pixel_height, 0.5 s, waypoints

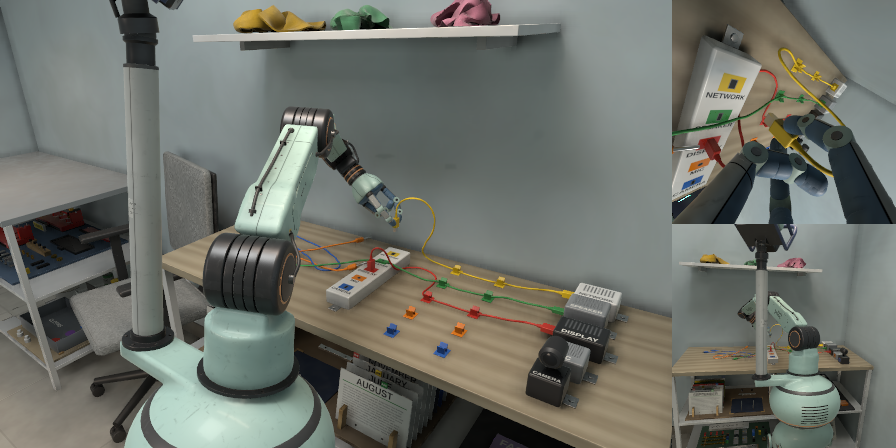R 142 484 1214, 61 65 -45, 52 -76 -39, 21, tips 0 29 102, 13 1 146, -13 1 146. Base. Camera 622, -1 37 93, 100 3 0

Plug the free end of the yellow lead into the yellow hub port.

R390236087500500499485t500499499i484499493m516499493 B500500500
